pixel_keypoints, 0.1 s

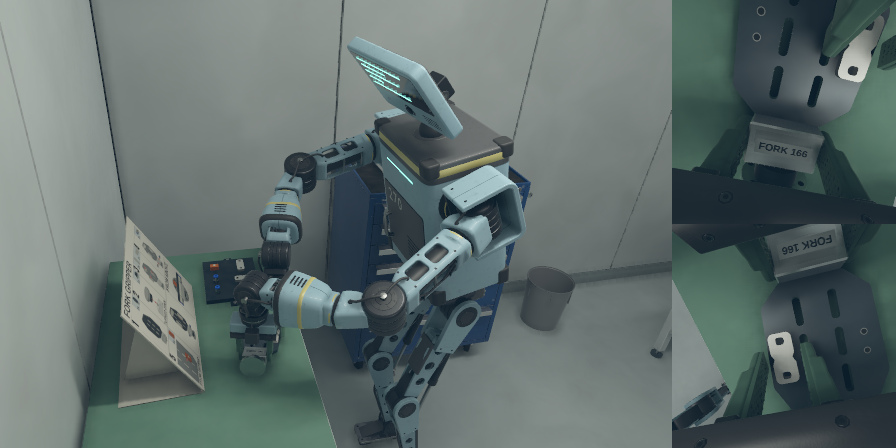R -164 286 1422, -4 99 15, -100 -4 0, 33. L -204 330 1348, -5 85 52, 100 6 1, 60. Camera 1008, 6 -86 -51

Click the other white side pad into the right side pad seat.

R439591501448657501428656501 L418639500433694500405692500
